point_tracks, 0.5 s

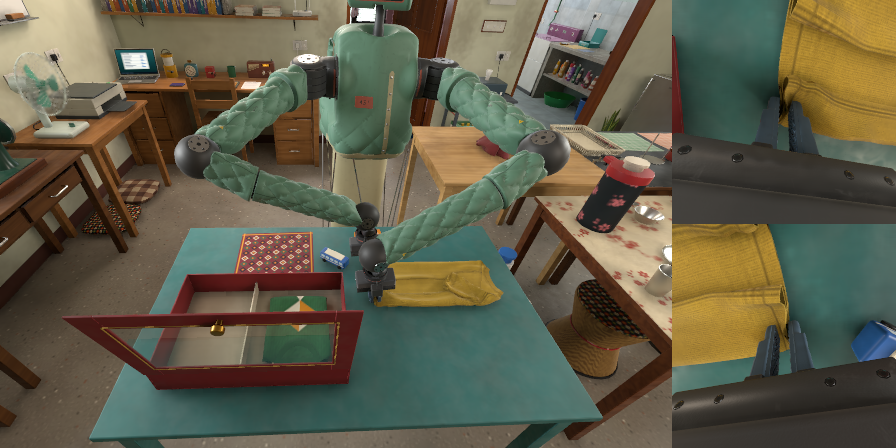R 111 148 1088, 10 82 56, -99 11 2, 12. L 122 230 987, 9 70 71, 99 -10 -3, 12. Base. Camera 813, 3 -78 -63
0: (365.6, 238.4, 1.021)
1: (372.0, 265.7, 1.087)
2: (362.6, 266.7, 1.088)
10: (374.1, 274.2, 0.902)
11: (379.4, 296.3, 0.986)
12: (369.0, 297.3, 0.987)
base: (0.000, 0.000, 0.000)

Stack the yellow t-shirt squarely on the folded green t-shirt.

0: (366.6, 238.4, 1.022)
1: (371.8, 265.9, 1.088)
2: (364.8, 266.6, 1.089)
10: (375.3, 274.4, 0.903)
11: (379.3, 296.6, 0.987)
12: (371.4, 297.3, 0.988)
